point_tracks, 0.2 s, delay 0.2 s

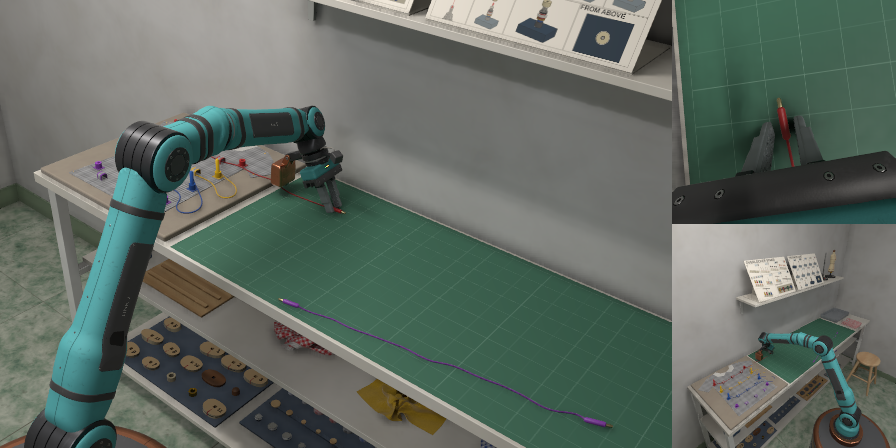R -7 -49 2038, 32 90 29, -56 42 -71, 26. Base. Camera 1054, 4 -85 -53
0: (317.2, 161.6, 2.004)
1: (337.1, 200.7, 2.055)
2: (327.1, 207.9, 2.022)
base: (0.000, 0.000, 0.000)

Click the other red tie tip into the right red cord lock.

0: (317.3, 162.1, 2.005)
1: (334.3, 203.3, 2.046)
2: (330.0, 206.4, 2.032)
